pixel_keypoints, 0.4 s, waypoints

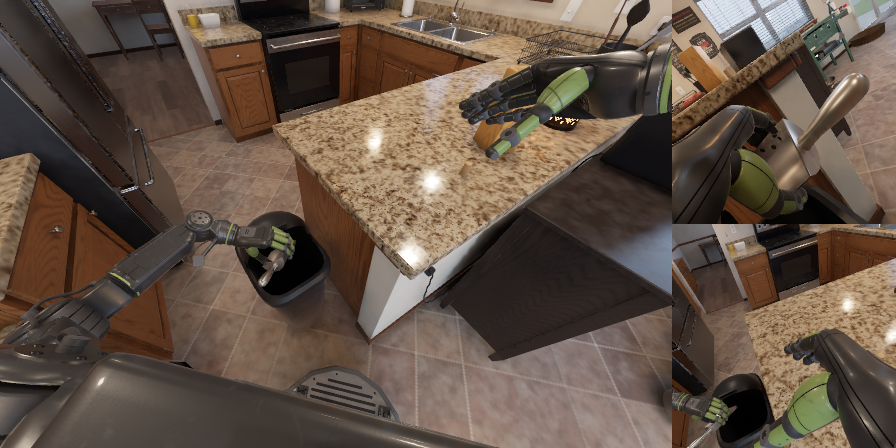R 199 -135 316, -74 38 56, 8 -77 63, 96, tips 15 -12 123, 21 106 124, 4 106 125, -13 107 122, -28 104 102. L -165 100 671, 47 62 63, -88 36 30, 55, tips 15 -12 124, 21 -81 125, 5 -83 125, -12 -87 121, -27 -81 109. Camera 1380, 0 -64 -77

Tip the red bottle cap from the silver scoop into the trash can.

R764249500 L421496529435553473454541492t502468494i499514499m499508499r501505501l500499500
